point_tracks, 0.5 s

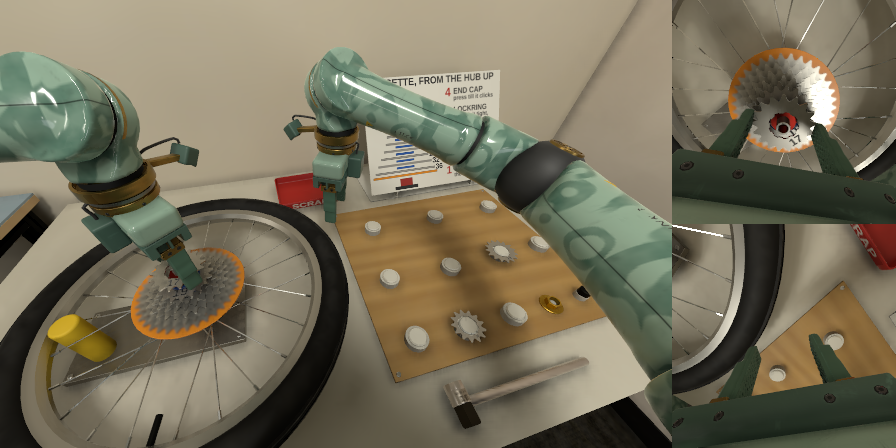R -1 -37 485, -1 73 68, 27 -65 71, 60. L -229 59 355, -1 73 69, 81 41 -42, 71. Base. Head -14 43. Camera 442, 0 -73 -68
0: (335.4, 146.2, 0.404)
1: (328.9, 217.1, 0.457)
2: (339.9, 192.6, 0.513)
10: (127.7, 197.0, 0.273)
11: (192.8, 280.1, 0.336)
12: (159.0, 249.6, 0.375)
base: (0.000, 0.000, 0.000)
head: (-0.248, 0.751)

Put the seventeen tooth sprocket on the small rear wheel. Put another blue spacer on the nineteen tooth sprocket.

0: (335.4, 146.2, 0.403)
1: (328.7, 217.1, 0.457)
2: (339.8, 192.6, 0.513)
10: (130.9, 200.4, 0.278)
11: (192.9, 280.2, 0.343)
12: (162.2, 252.6, 0.378)
